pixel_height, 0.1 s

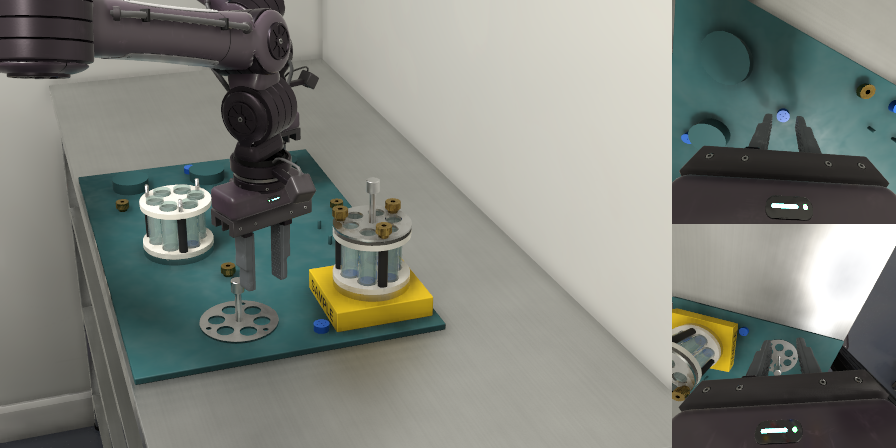R -86 616 1117, -1 100 0, -78 -1 -63, 35. L -108 702 1609, 0 100 0, 61 0 -79, 33. Base. Camera 748, 0 44 90, 100 0 0

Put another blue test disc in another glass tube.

R263272132 L269176042 B500500500
